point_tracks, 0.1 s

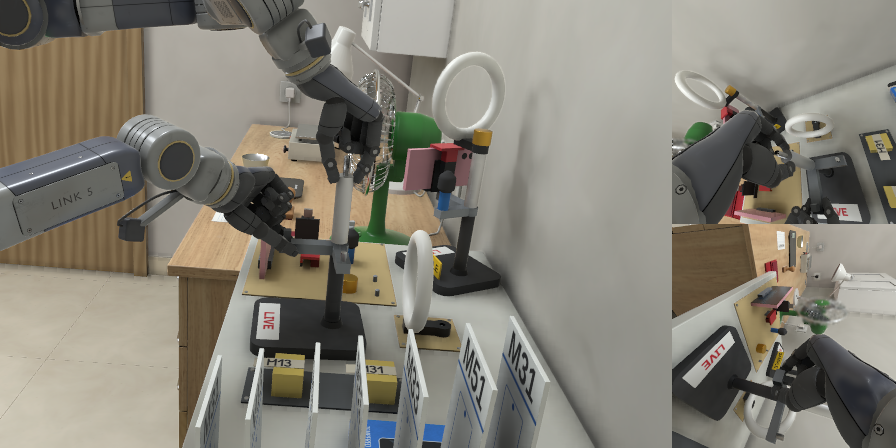R -64 25 826, 70 64 32, -10 -36 93, 7, tips 15 31 125, 16 61 126, 7 45 62, -10 43 56, -22 41 51. L 13 -66 795, -9 93 35, -92 6 -39, 7, tips 13 -32 124, 16 -62 125, 7 -44 69, -10 -42 62, -21 -41 56. Camera 453, 9 -93 -35
0: (218.5, 182.5, 0.787)
1: (287.2, 245.6, 0.813)
2: (286.7, 237.8, 0.838)
3: (0.015, 0.031, 0.125)
4: (0.016, 0.061, 0.126)
5: (0.007, 0.045, 0.062)
6: (-0.010, 0.043, 0.056)
7: (-0.022, 0.041, 0.051)
10: (354.3, 77.0, 0.753)
11: (335.4, 172.1, 0.790)
12: (354.5, 171.5, 0.800)
13: (0.013, -0.032, 0.124)
14: (0.016, -0.062, 0.125)
15: (0.007, -0.044, 0.069)
16: (-0.010, -0.042, 0.062)
17: (-0.021, -0.041, 0.056)

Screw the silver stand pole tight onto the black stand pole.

0: (218.4, 182.3, 0.788)
1: (287.1, 244.4, 0.817)
2: (286.7, 238.6, 0.835)
3: (0.016, 0.044, 0.121)
4: (0.018, 0.049, 0.122)
5: (0.006, 0.045, 0.062)
7: (-0.021, 0.041, 0.051)
10: (354.0, 77.2, 0.754)
11: (337.6, 172.1, 0.792)
12: (351.8, 171.6, 0.800)
13: (0.012, -0.050, 0.119)
14: (0.020, -0.045, 0.119)
17: (-0.022, -0.041, 0.056)
